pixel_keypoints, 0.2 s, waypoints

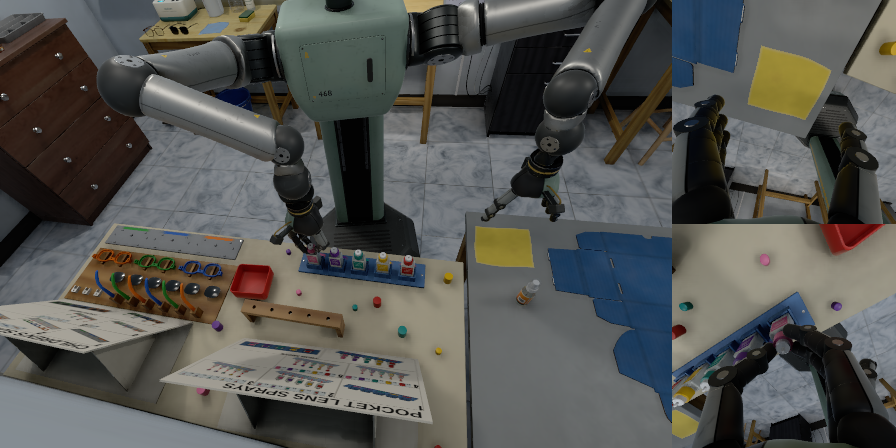R -61 52 849, 11 60 79, -77 -45 45, 14, tips 0 -17 145, 23 8 146, 0 15 147, -23 95 136. L 441 -27 796, 12 59 80, -99 11 7, 126, tips 0 76 145, 23 -74 147, 0 -74 147, -23 -74 147. Base. Camera 1557, -12 -60 -79

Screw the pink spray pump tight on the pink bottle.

R468488496478534499476526495t500509497i500496498m500491497r500495504 L698430500 B500500500
